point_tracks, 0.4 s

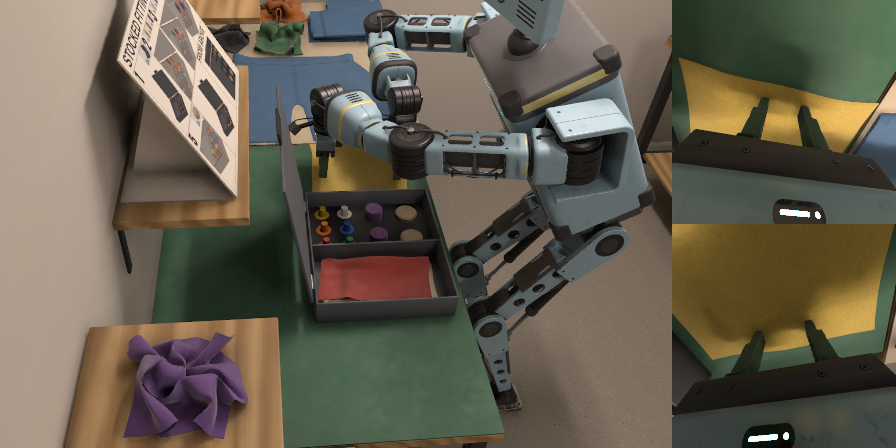R 159 -149 1830, -4 74 67, -3 -67 74, 56. L -34 -150 1821, -7 74 67, -3 -67 74, 42. Base. Camera 1126, 3 -74 -67
0: (399.5, 129.3, 1.749)
1: (396.2, 175.7, 1.802)
2: (393.4, 158.2, 1.858)
10: (324.9, 128.4, 1.741)
11: (321.8, 159.2, 1.844)
12: (322.3, 173.4, 1.798)
base: (0.000, 0.000, 0.000)

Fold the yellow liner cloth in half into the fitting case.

0: (399.4, 129.9, 1.751)
1: (396.0, 175.5, 1.806)
2: (393.4, 159.5, 1.857)
10: (324.9, 129.1, 1.742)
11: (321.8, 160.0, 1.844)
12: (322.3, 173.8, 1.800)
